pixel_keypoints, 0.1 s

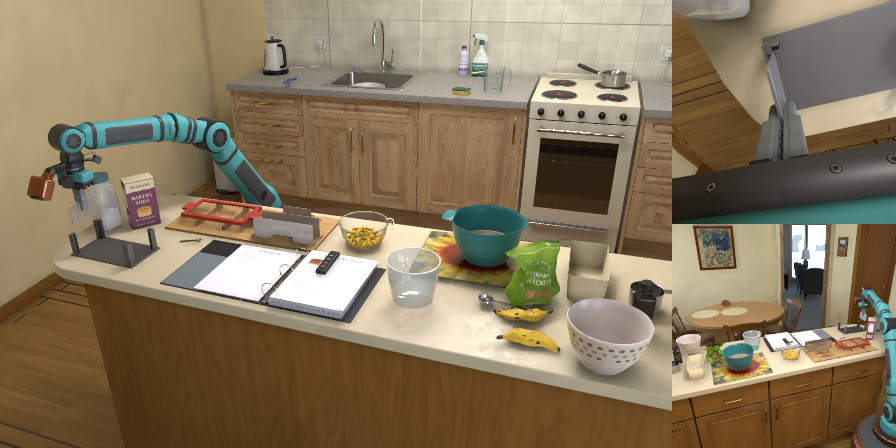R -811 -58 2006, 4 90 43, 91 15 -40, 2. Base. Camera 1851, -4 -90 -44

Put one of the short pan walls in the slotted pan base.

R237426503244478502247478504 B500500500
